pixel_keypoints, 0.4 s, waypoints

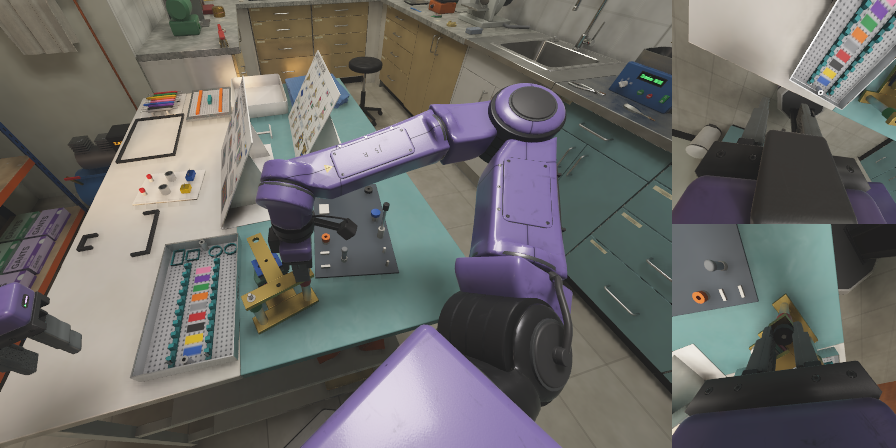R -68 88 531, 0 66 75, 9 75 -66, 27. L -402 179 373, 0 66 75, 86 -39 34, 42. Base. Head -40 49. Camera 599, 0 -66 -75

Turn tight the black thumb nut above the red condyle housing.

R460507500466545509466585491 L133638499241671500188707500 B500500500 E500500
